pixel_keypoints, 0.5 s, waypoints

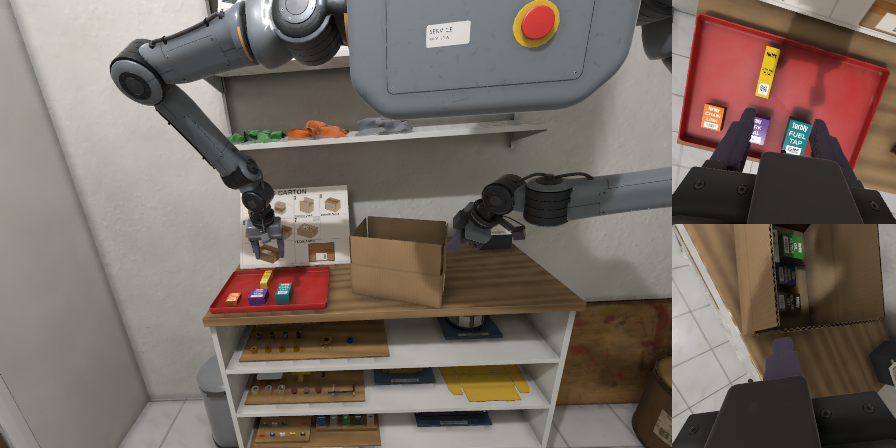R 305 56 824, -21 56 80, 22 -77 60, 0. L -204 90 985, 2 79 62, 100 -6 4, 63. Base. Camera 545, -7 -94 -34

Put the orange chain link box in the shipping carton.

R642491500616537497616524503 L385521515406574476379576484 B500500500
